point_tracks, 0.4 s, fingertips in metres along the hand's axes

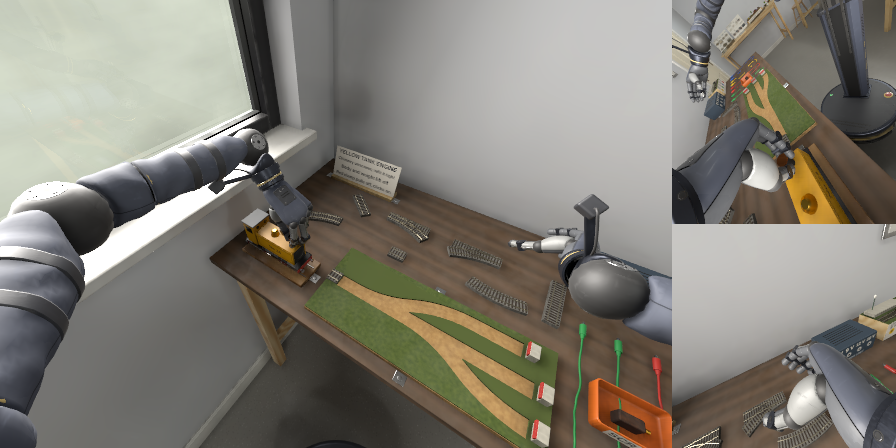R 399 31 556, -20 -8 98, 97 -19 18, 76, tips 15 1 125, 21 92 125, 4 93 126, -12 93 121, -27 94 107. L -103 36 651, 0 69 72, -77 -46 44, 7, tips 15 -35 124, 24 -55 125, 6 -58 125, -10 -43 56, -22 -42 50. Base. Camera 608, 0 -70 -72
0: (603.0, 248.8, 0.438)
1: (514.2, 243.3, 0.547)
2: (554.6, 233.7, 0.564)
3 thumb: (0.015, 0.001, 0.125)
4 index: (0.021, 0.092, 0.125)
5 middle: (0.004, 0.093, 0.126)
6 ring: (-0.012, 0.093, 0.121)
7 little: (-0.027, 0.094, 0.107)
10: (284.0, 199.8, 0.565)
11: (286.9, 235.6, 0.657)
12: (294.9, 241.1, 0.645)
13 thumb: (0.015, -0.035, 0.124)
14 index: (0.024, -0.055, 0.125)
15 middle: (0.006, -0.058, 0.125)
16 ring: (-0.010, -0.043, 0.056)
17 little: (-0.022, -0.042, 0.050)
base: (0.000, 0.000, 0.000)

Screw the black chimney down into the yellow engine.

0: (603.3, 248.5, 0.439)
1: (514.4, 243.0, 0.547)
2: (554.8, 233.4, 0.564)
3 thumb: (0.015, 0.001, 0.124)
4 index: (0.021, 0.093, 0.126)
6 ring: (-0.012, 0.092, 0.122)
10: (284.3, 198.5, 0.566)
11: (289.1, 233.8, 0.660)
12: (292.8, 241.6, 0.643)
13 thumb: (0.016, -0.034, 0.124)
14 index: (0.024, -0.057, 0.125)
15 middle: (0.006, -0.060, 0.125)
16 ring: (-0.010, -0.042, 0.056)
17 little: (-0.021, -0.041, 0.051)
